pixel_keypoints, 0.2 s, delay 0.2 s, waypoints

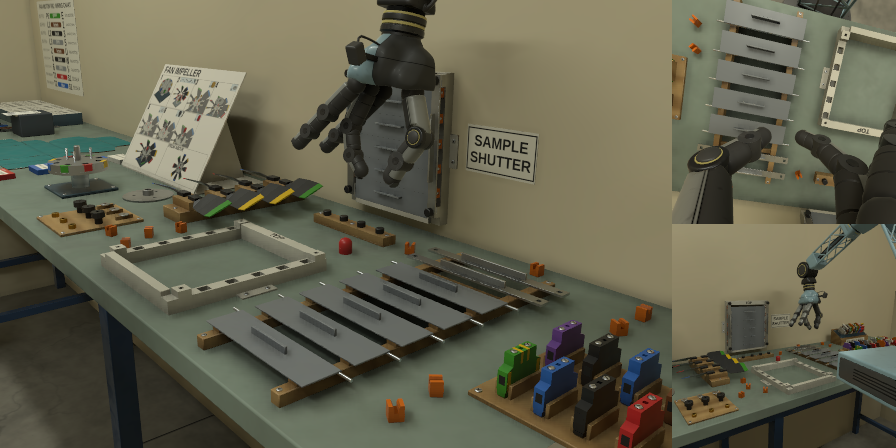R 56 -80 921, -18 97 15, -73 -23 64, 31, tips 0 -29 175, 30 125 157, 0 25 177, -30 125 157. Camera 1225, 0 -96 -29

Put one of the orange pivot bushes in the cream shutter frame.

R640306465643445473611438467t500501500i500500499m500501501r500500499
